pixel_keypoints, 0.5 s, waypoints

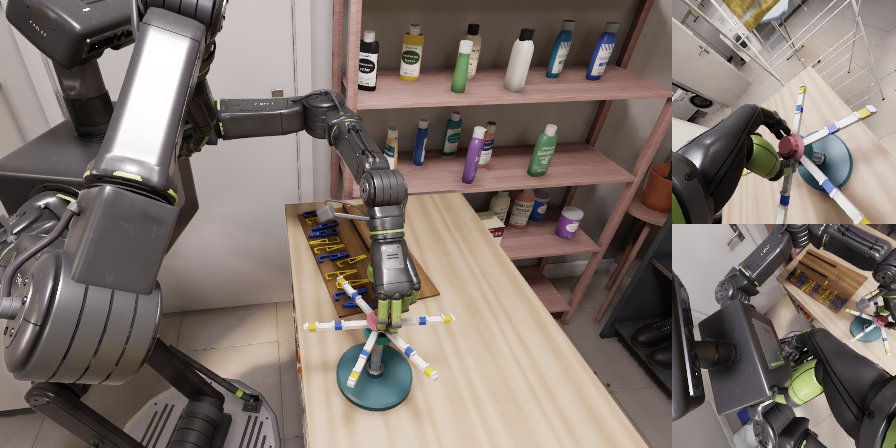R -252 -136 570, -83 37 42, 49 13 86, 49, tips 15 15 124, 21 79 125, 4 79 125, -12 80 122, -27 82 110. L 81 160 758, -1 81 59, -18 -58 79, 38, tips 16 -21 124, 24 -73 125, 6 -73 125, -10 -40 62, -22 -39 58. Base. Camera 759, 2 -81 -59

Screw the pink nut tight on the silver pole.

R375278500288333497335361503t500500500i500500500m500500500r500500500l500500500 L550557500532623487556644513t500500500i500500500m500500500r500500504l500500501 B500500500
